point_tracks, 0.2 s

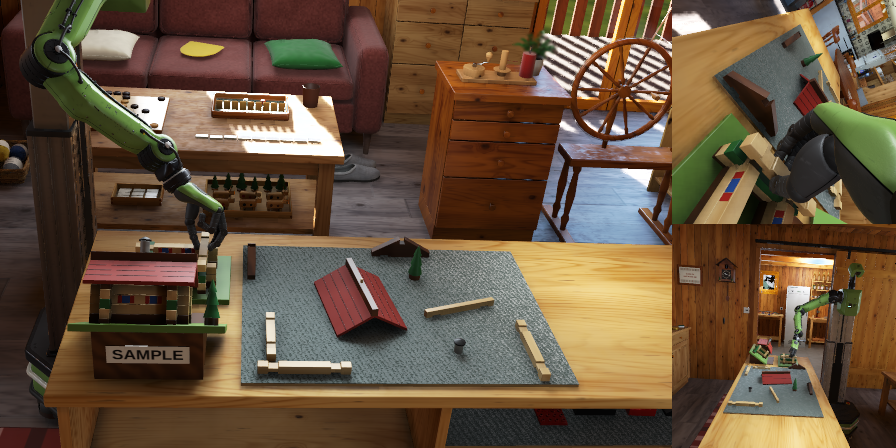R -290 44 1825, -5 99 9, 99 3 13, 14, tips 16 32 125, 24 62 125, 7 61 125, -10 43 56. Base. Camera 1036, 8 -87 -49
0: (205.0, 188.5, 1.814)
1: (195.4, 242.8, 1.823)
2: (211.0, 243.3, 1.827)
3: (0.016, 0.032, 0.125)
4: (0.024, 0.062, 0.125)
5: (0.007, 0.061, 0.125)
6: (-0.010, 0.043, 0.056)
base: (0.000, 0.000, 0.000)

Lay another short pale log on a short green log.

0: (204.9, 190.6, 1.816)
1: (198.6, 244.9, 1.826)
2: (207.8, 245.2, 1.829)
3: (0.016, 0.041, 0.122)
4: (0.024, 0.059, 0.124)
5: (0.006, 0.056, 0.123)
6: (-0.010, 0.042, 0.056)
